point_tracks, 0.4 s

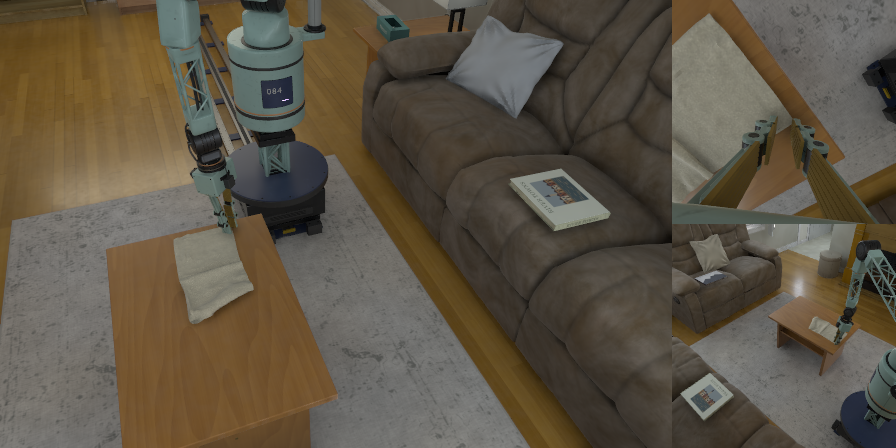R -368 1 1809, 9 78 62, 41 -60 69, 24. Base. Camera 1688, 1 -75 -67
0: (220.0, 195.1, 1.734)
1: (224.5, 227.2, 1.794)
2: (231.5, 219.5, 1.824)
base: (0.000, 0.000, 0.000)

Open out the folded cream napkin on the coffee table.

0: (220.1, 195.6, 1.736)
1: (224.6, 227.7, 1.795)
2: (231.6, 220.0, 1.826)
